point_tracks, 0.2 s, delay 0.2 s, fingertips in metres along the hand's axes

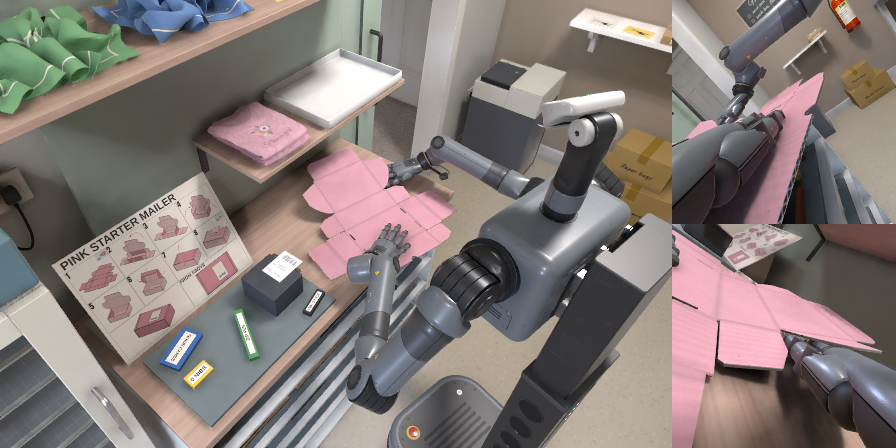R 195 -116 1678, -35 69 63, -93 -17 -32, 28, tips 58 103 74, 33 142 97, 6 153 102, -22 144 97. L 160 115 1477, 16 41 90, -43 85 -31, 32, tips 58 -103 74, 34 -146 92, 6 -157 96, -22 -148 91. Base. Camera 1933, 0 -71 -71
0: (406.5, 163.1, 1.602)
1: (397.4, 191.0, 1.685)
2: (385.1, 188.4, 1.670)
3 thumb: (0.058, 0.103, 0.074)
4 index: (0.033, 0.142, 0.097)
5 middle: (0.006, 0.153, 0.102)
6 ring: (-0.022, 0.144, 0.097)
10: (384.8, 246.4, 1.370)
11: (384.0, 268.2, 1.469)
12: (390.8, 253.4, 1.485)
13 thumb: (0.058, -0.103, 0.074)
14 index: (0.034, -0.146, 0.092)
15 middle: (0.006, -0.157, 0.096)
16 ring: (-0.022, -0.148, 0.091)
base: (0.000, 0.000, 0.000)

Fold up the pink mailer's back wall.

0: (408.3, 148.4, 1.547)
1: (408.1, 178.8, 1.629)
2: (394.8, 179.8, 1.617)
3 thumb: (0.058, 0.104, 0.074)
4 index: (0.033, 0.142, 0.096)
6 ring: (-0.022, 0.145, 0.096)
10: (384.8, 248.1, 1.378)
11: (384.7, 269.0, 1.477)
12: (389.4, 258.8, 1.490)
14 index: (0.034, -0.143, 0.095)
15 middle: (0.006, -0.152, 0.102)
16 ring: (-0.021, -0.144, 0.097)
base: (0.000, 0.000, -0.001)
